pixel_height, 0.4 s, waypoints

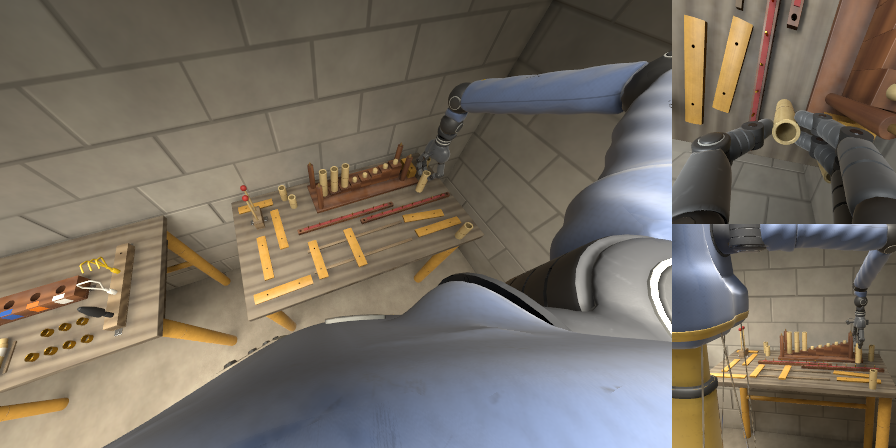R 423 778 749, 0 100 1, -50 -1 87, 25, tips 0 -24 176, 15 23 178, -15 25 178. Base. Head -16 58. Camera 925, 0 85 52, 100 1 0

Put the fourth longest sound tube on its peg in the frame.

R415164199500500500485t500512496i500492498m500491498 B500500500
